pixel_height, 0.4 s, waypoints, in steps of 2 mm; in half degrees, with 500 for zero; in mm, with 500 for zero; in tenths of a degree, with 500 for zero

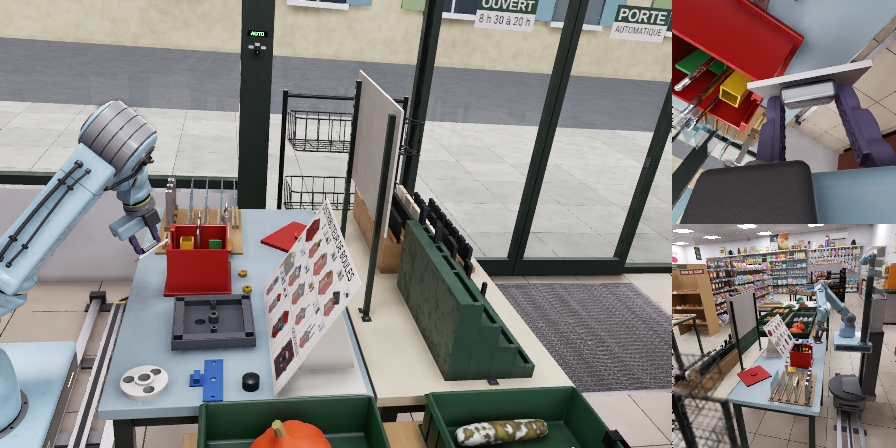R -371 644 1236, 22 94 24, -63 33 -70, 39. Base. Camera 1625, 4 42 91, 100 -9 0

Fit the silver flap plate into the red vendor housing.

R157221499472466459490 B500500500
